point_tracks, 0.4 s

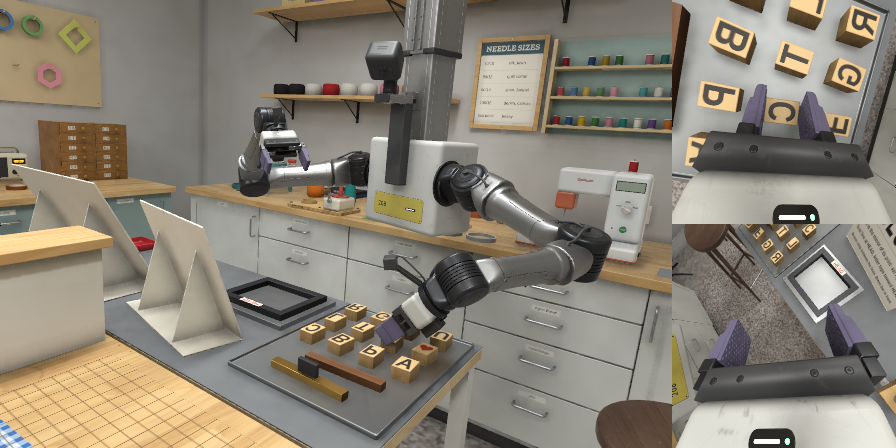R -126 -156 1215, 34 78 -53, -90 11 -42, 94. L 104 199 882, -64 60 48, 50 -15 85, 41. Base. Camera 409, 6 -98 -20
0: (273.8, 132.2, 1.278)
1: (306.7, 162.0, 1.239)
2: (265.4, 164.6, 1.191)
10: (437.5, 295.1, 0.824)
11: (396.3, 323.1, 0.908)
12: (383.5, 334.0, 0.856)
base: (0.000, 0.000, 0.000)

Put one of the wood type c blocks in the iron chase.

10: (434.9, 274.3, 0.821)
11: (392.7, 305.2, 0.900)
12: (382.1, 313.2, 0.858)
